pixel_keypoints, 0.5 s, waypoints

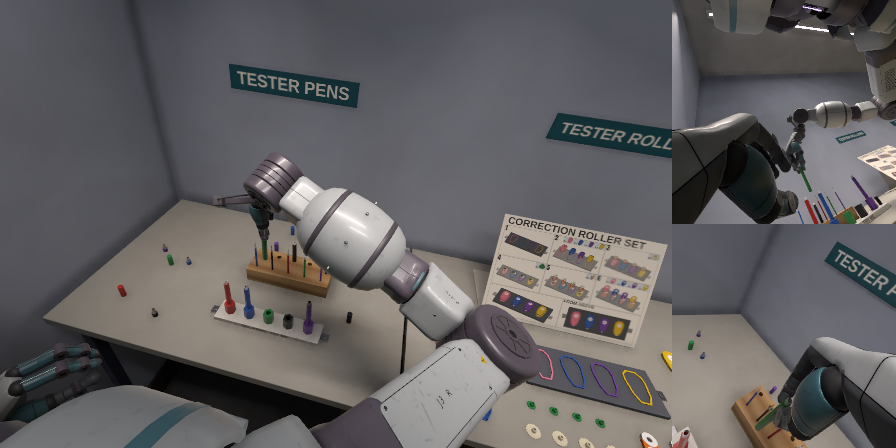R -178 14 802, -11 74 67, -21 -67 71, 0, tips 21 44 153, 24 71 155, 9 55 79. L -470 280 616, 71 -12 69, -28 86 43, 30, tips 22 -33 154, 30 -83 155, 6 -84 154. Base. Camera 1598, 8 -80 -60

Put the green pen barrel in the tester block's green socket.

R428509437431570441429560442t501508498i501493498m500500500 L163765500254732502253703498t500500500i500500500m500500500 B500500500
